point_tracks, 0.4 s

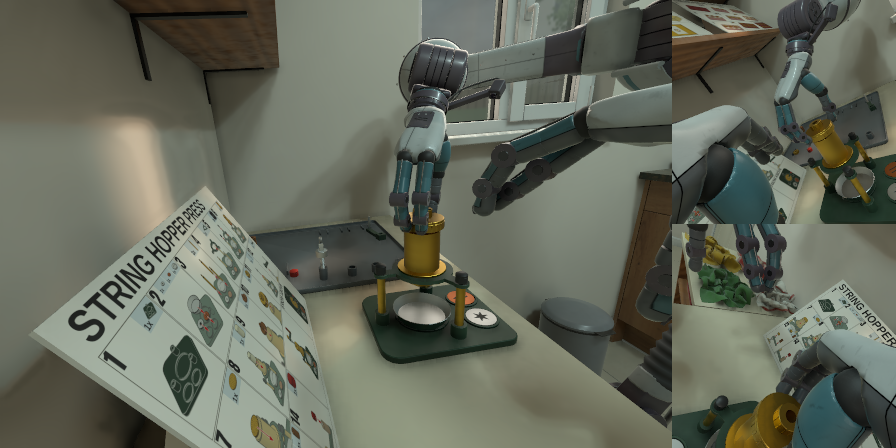R 140 -16 487, 6 95 30, -56 28 -78, 61, tips 22 17 153, 33 98 154, 9 98 154. L 205 15 268, -20 76 61, 57 60 -56, 119, tips 21 14 152, 30 -130 154, 6 -130 154. Base. Camera 344, -7 -95 -30
0: (423.7, 136.1, 0.450)
1: (429.5, 207.3, 0.518)
2: (412.6, 220.2, 0.455)
3: (0.022, 0.017, 0.153)
4: (0.033, 0.098, 0.154)
5: (0.009, 0.098, 0.154)
10: (690.8, 104.6, 0.195)
11: (657.3, 298.3, 0.229)
12: (497.4, 197.2, 0.307)
13: (0.021, 0.014, 0.152)
14: (0.030, -0.130, 0.154)
15: (0.006, -0.130, 0.154)
base: (0.000, 0.000, 0.000)

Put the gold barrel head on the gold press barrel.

0: (424.1, 139.5, 0.452)
1: (427.9, 211.2, 0.514)
2: (414.3, 221.9, 0.463)
3: (0.023, 0.034, 0.151)
4: (0.033, 0.089, 0.153)
5: (0.009, 0.090, 0.152)
10: (690.9, 104.5, 0.195)
11: (657.3, 298.2, 0.229)
12: (497.4, 197.1, 0.307)
13: (0.021, 0.013, 0.152)
